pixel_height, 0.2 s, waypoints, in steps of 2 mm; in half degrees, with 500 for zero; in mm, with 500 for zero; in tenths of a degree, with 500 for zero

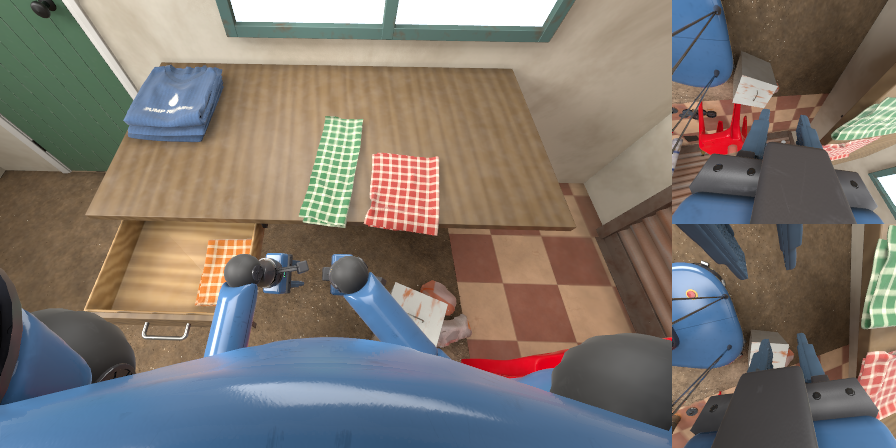R 3 776 260, -11 94 32, 4 -31 95, 37. L -103 777 262, 39 88 28, 4 -32 95, 40. Base. Camera 1595, 0 88 47, 100 0 0

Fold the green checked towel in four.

R336268411515501499503 L297267411515501500501 B500500500
